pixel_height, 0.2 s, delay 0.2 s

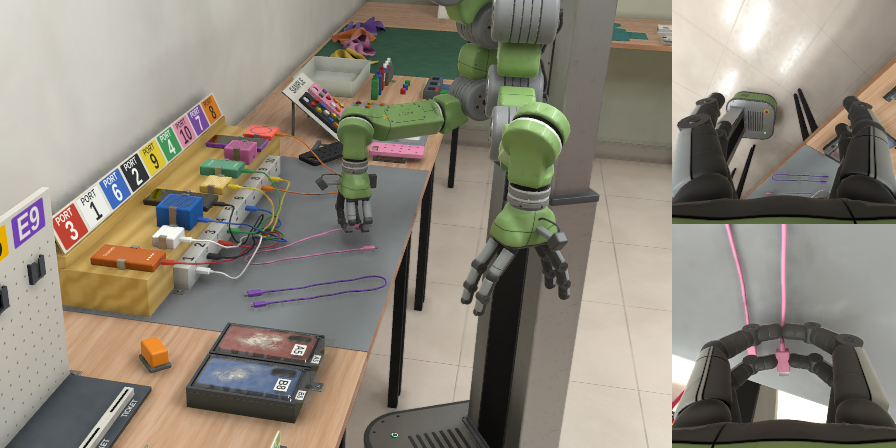R 61 861 1904, 0 100 0, -29 0 96, 0, tips 19 -8 131, 18 5 131, -18 12 130, -18 -15 129. L 290 638 1190, 0 100 0, -93 0 -38, 126, tips 18 74 147, 18 -74 147, -18 -74 147, -18 74 147. Base. Camera 893, 1 41 91, 100 -3 0

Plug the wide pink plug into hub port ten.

R342212067500533500500t500521481i500469470m500470476r500529478 L515293255 B500500500
